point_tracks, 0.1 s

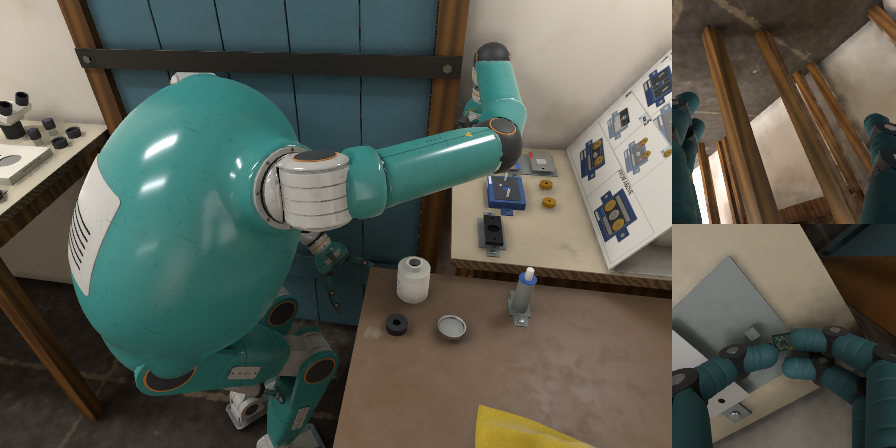R 342 -167 1126, 5 77 63, -70 -42 57, 5, tips 0 -13 130, 12 12 131, -12 6 130. L 59 173 1212, 63 76 16, 75 -65 12, 126, tips 0 75 145, 12 -74 147, -12 -74 147. Base. Camera 1353, -5 -78 -63
0: (482.4, 108.9, 1.050)
1: (479.3, 156.2, 1.119)
2: (470.5, 152.8, 1.133)
3: (0.000, -0.013, 0.130)
4: (0.012, 0.012, 0.131)
5: (-0.012, 0.006, 0.130)
10: (328.5, 254.6, 1.192)
11: (377.9, 270.1, 1.221)
12: (336.7, 307.3, 1.203)
13: (0.000, 0.075, 0.145)
14: (0.012, -0.074, 0.147)
15: (-0.012, -0.074, 0.147)
base: (0.000, 0.000, 0.000)

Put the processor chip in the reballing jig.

0: (483.0, 105.1, 1.044)
1: (479.1, 152.6, 1.114)
2: (471.8, 149.9, 1.126)
3: (0.000, -0.010, 0.128)
4: (0.012, 0.009, 0.129)
5: (-0.012, 0.005, 0.130)
10: (328.5, 254.6, 1.193)
11: (377.9, 270.1, 1.221)
12: (336.8, 307.3, 1.203)
